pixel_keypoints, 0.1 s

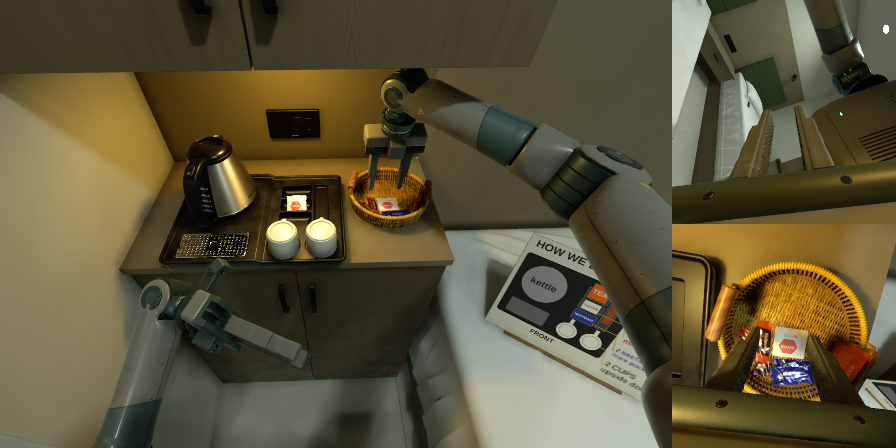R 125 -104 799, -1 57 82, 100 -4 4, 60. L -61 191 463, 91 22 -36, -17 -59 -79, 28. Base. Head -2 47. Camera 1467, 0 -68 -73

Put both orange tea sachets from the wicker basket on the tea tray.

R560388519537445511568444511 L394651500 B500500500
